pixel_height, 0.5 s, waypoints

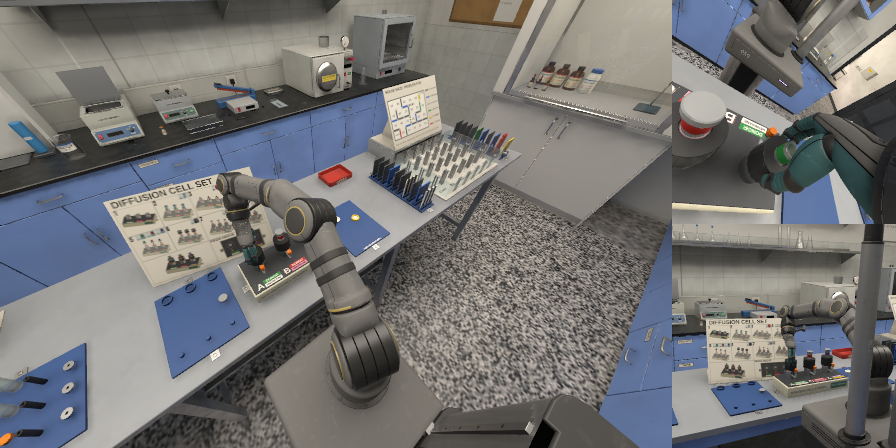R -257 572 414, 0 100 0, 23 0 -97, 47, tips 11 10 105, 19 70 106, 3 69 105. Base. Camera 697, 0 73 68, 100 0 0

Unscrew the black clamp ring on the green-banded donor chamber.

R253251125500550500508t500494500i500505500m500505500 B500500500
